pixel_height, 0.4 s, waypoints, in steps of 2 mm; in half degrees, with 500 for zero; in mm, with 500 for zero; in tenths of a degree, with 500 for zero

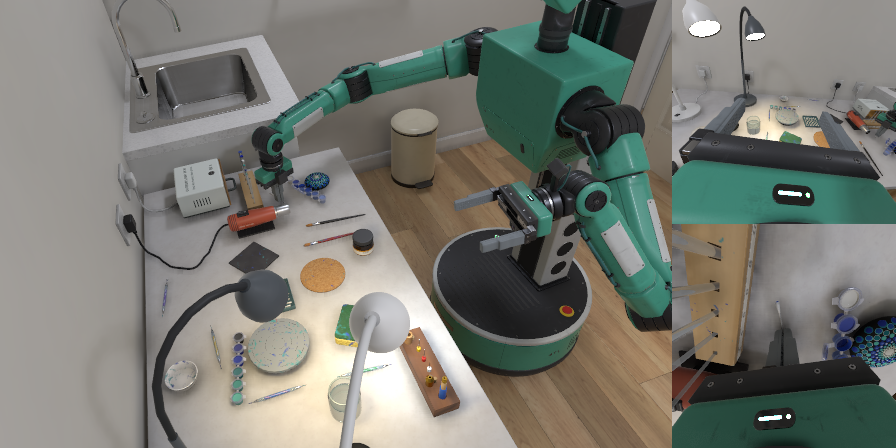R -254 934 1166, -1 100 2, 72 -1 69, 1. L 203 604 641, -97 11 -19, -19 5 98, 110. Base. Camera 1697, -5 67 74, 100 8 0

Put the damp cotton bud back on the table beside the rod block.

R278196382500500500519 L470227542501500497460 B500500500
